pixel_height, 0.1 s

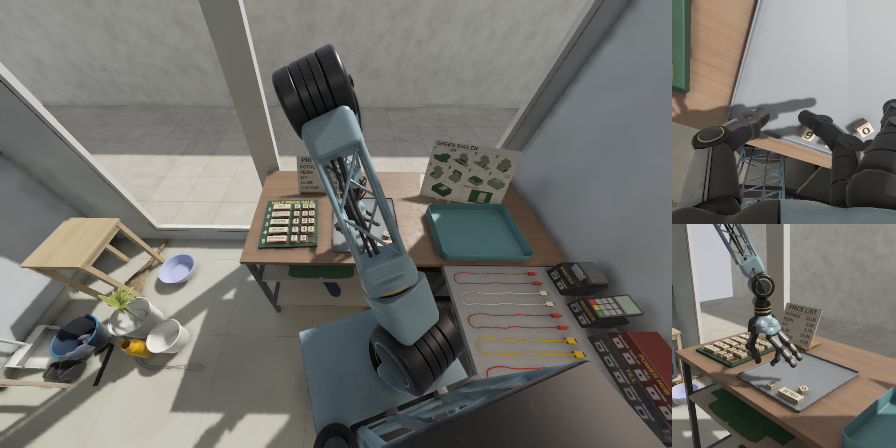R 70 832 636, 3 100 1, 93 -3 36, 39, tips 0 -32 176, 30 124 157, 0 30 178, -30 124 157. Camera 908, 0 78 62, 100 0 0

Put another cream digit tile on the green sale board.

R363227076500531500501t500500500i500500500m500500500r500499501
